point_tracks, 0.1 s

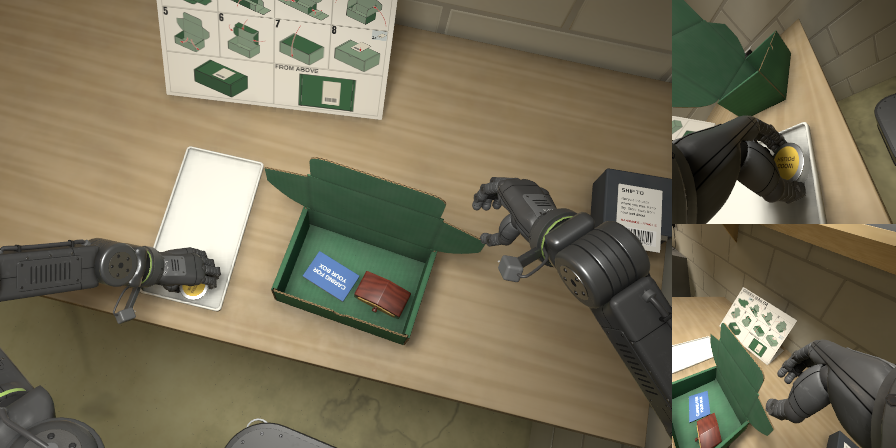R 188 -4 890, -34 27 90, -10 -96 26, 30, tips 13 18 104, 17 61 105, 3 61 105, -11 61 102, -23 63 92. L -249 108 1235, 0 32 95, -98 18 -6, 46, tips 12 -10 105, 18 -69 105, 3 -68 105, -10 -62 102, -23 -64 91. Base. Camera 2043, 0 -32 -95
0: (540.5, 189.5, 0.781)
1: (486.7, 238.6, 0.883)
2: (480.7, 200.7, 0.896)
3: (0.013, 0.018, 0.104)
4: (0.017, 0.061, 0.105)
5: (0.003, 0.061, 0.105)
6: (-0.011, 0.061, 0.102)
7: (-0.023, 0.063, 0.092)
10: (178.5, 267.0, 1.121)
11: (174.3, 288.1, 1.233)
12: (211.5, 281.3, 1.237)
13: (0.012, -0.010, 0.105)
14: (0.018, -0.069, 0.105)
15: (0.003, -0.068, 0.105)
16: (-0.010, -0.062, 0.102)
17: (-0.023, -0.064, 0.091)
base: (0.000, 0.000, 0.000)

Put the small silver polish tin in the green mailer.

0: (540.5, 189.5, 0.781)
1: (486.7, 238.7, 0.883)
2: (480.7, 200.7, 0.896)
3: (0.013, 0.018, 0.105)
4: (0.017, 0.060, 0.105)
10: (176.5, 263.1, 1.091)
11: (178.1, 283.6, 1.204)
12: (207.4, 278.0, 1.206)
13: (0.013, -0.027, 0.103)
14: (0.017, -0.058, 0.104)
15: (0.003, -0.063, 0.105)
